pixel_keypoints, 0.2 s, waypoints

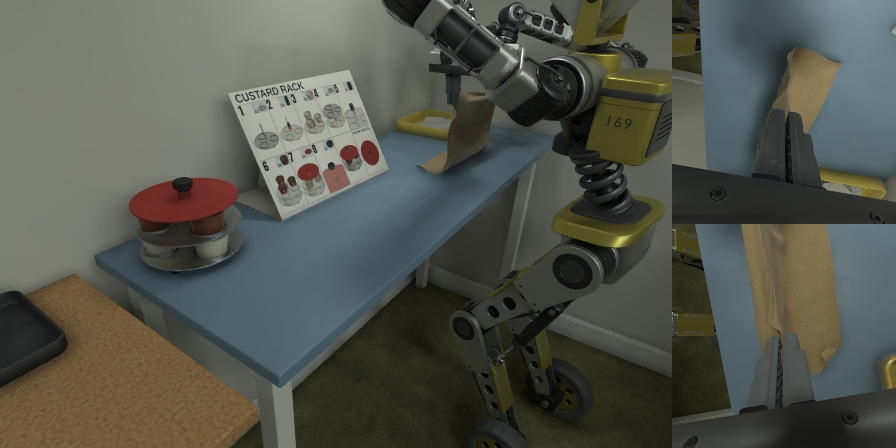R 458 -409 1326, -27 96 10, -79 -28 54, 2. L 299 -320 1145, 13 79 60, -79 -28 55, 2. Base. Camera 463, 0 -89 -46

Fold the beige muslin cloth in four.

R670244498661305502656304498 L624260498618328500628331497 B500500500
